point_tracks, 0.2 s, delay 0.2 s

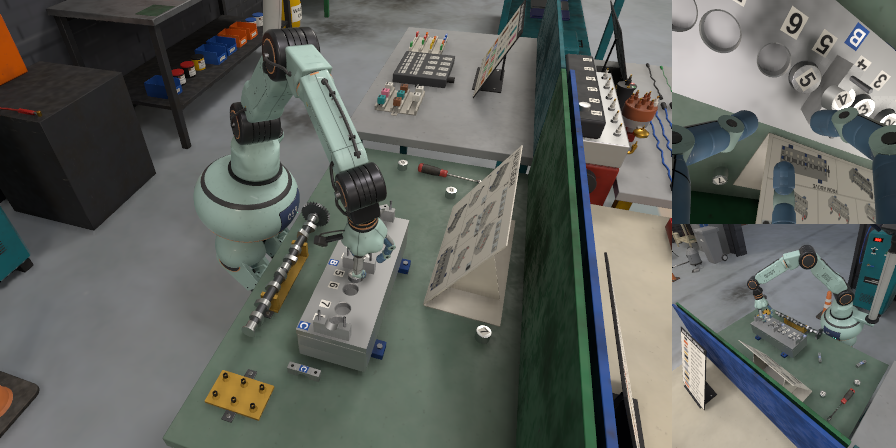R 67 82 1012, 9 59 81, 31 -79 54, 45, tips 0 -30 146, 27 16 146, -26 15 146. Base. Camera 945, -2 -75 -66
0: (362.8, 228.9, 0.916)
1: (361.0, 272.5, 0.995)
2: (369.1, 248.1, 1.030)
3: (0.000, -0.030, 0.146)
4: (0.027, 0.016, 0.146)
5: (-0.026, 0.015, 0.146)
base: (0.000, 0.000, 0.000)

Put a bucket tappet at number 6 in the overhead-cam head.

0: (378.6, 199.3, 0.957)
1: (375.7, 244.4, 1.033)
2: (382.1, 221.7, 1.070)
3: (0.000, -0.031, 0.146)
5: (-0.027, 0.015, 0.146)
